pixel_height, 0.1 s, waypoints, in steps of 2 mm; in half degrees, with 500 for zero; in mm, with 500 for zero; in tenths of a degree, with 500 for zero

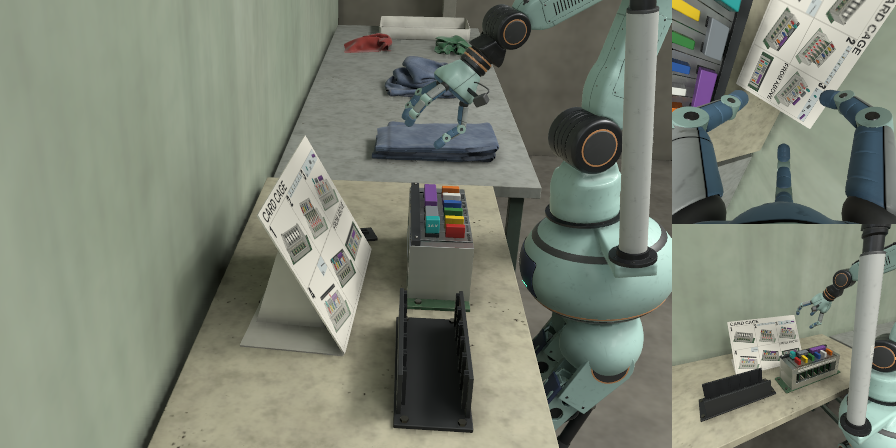R 172 488 1516, -64 76 -12, -77 -63 12, 89, tips 0 -53 146, 46 26 147, -46 26 147. Base. Camera 1668, 0 42 91, 100 -1 0

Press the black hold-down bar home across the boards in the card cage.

done
